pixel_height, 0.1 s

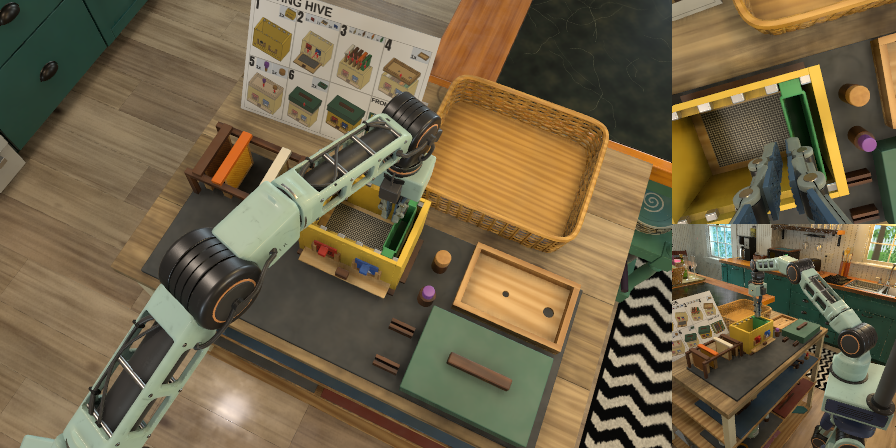R 102 937 463, 0 100 0, 90 0 -43, 8. Base. Camera 1131, 0 91 42, 100 0 0

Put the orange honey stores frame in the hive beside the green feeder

R384206194500500500504 B500500500
